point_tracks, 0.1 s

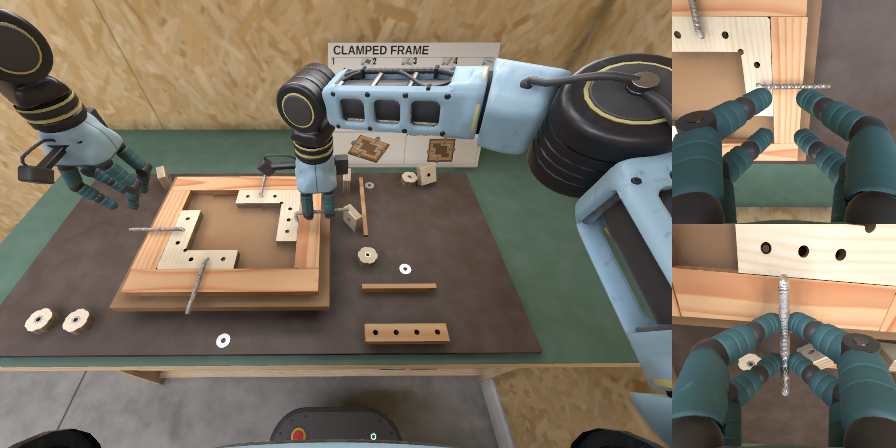R -33 -27 536, 1 62 78, -9 -78 62, 2, tips 19 -9 131, 19 10 131, -19 10 131, -19 -9 131. L -345 -49 455, 0 61 79, -100 0 0, 17, tips 19 17 131, 19 -17 131, -19 -17 131, -19 16 131. Base. Head 0 52. Camera 527, 0 -61 -79
0: (313.9, 159.1, 0.442)
1: (318.2, 213.4, 0.529)
2: (317.6, 204.7, 0.543)
3: (0.019, -0.009, 0.131)
4: (0.019, 0.010, 0.131)
5: (-0.019, 0.010, 0.131)
6: (-0.019, -0.009, 0.131)
10: (69.6, 128.5, 0.361)
11: (113.3, 193.1, 0.455)
12: (136.1, 193.1, 0.455)
13: (0.019, 0.017, 0.131)
14: (0.019, -0.017, 0.131)
15: (-0.019, -0.017, 0.131)
16: (-0.019, 0.016, 0.131)
base: (0.000, 0.000, 0.000)
head: (-0.001, 0.907)

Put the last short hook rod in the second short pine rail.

0: (308.4, 158.4, 0.451)
1: (312.8, 210.8, 0.540)
2: (313.2, 203.1, 0.552)
3: (0.018, 0.001, 0.126)
4: (0.019, -0.007, 0.124)
5: (-0.019, -0.004, 0.124)
6: (-0.019, 0.006, 0.124)
10: (69.7, 128.5, 0.360)
11: (113.4, 193.1, 0.455)
12: (136.2, 193.1, 0.455)
15: (-0.019, -0.017, 0.132)
head: (0.001, 0.908)
